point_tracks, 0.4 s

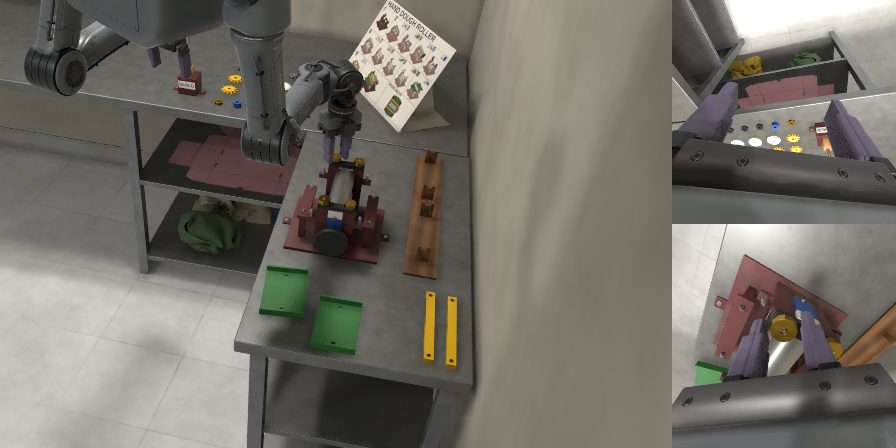R 0 -172 1685, -10 78 62, 85 -26 46, 36. L -431 -410 1768, -1 68 73, -85 -39 35, 94. Base. Camera 1084, 10 -77 -62
0: (340.2, 111.5, 1.610)
1: (325.5, 156.2, 1.672)
2: (344.7, 151.4, 1.698)
10: (162.0, 25.4, 1.680)
11: (153.6, 59.8, 1.788)
12: (187.0, 73.3, 1.748)
base: (0.000, 0.000, 0.000)

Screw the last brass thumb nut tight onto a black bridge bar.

0: (340.5, 111.8, 1.609)
1: (334.0, 160.0, 1.663)
2: (336.6, 147.9, 1.706)
10: (162.1, 25.4, 1.680)
11: (153.7, 59.7, 1.788)
12: (187.1, 73.2, 1.748)
